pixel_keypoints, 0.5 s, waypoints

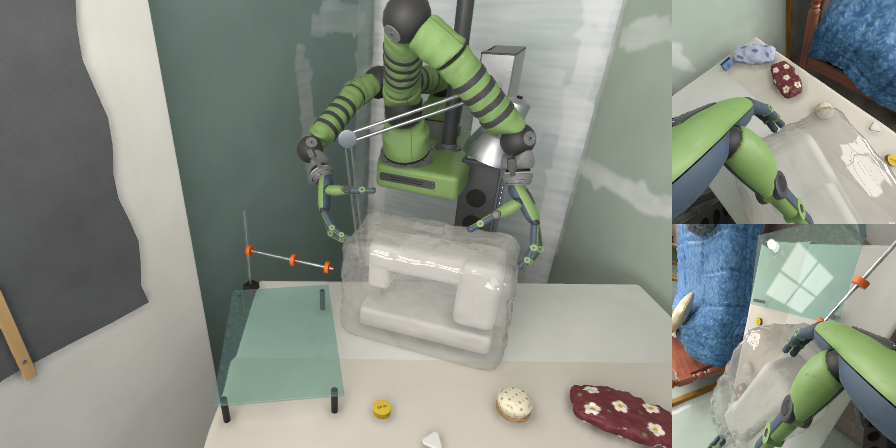R 64 -27 1154, 84 41 -35, -44 90 -3, 118, tips 15 -28 141, 23 111 144, 6 112 143. L 380 51 1042, -53 80 29, -77 -59 23, 118, tips 15 27 141, 23 -113 143, 6 -113 143. Camera 806, 0 -89 -47

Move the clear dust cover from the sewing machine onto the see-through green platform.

R486427476536417475514489475i500499500m500497501 L694434473637473474685523475i500504501m500504501
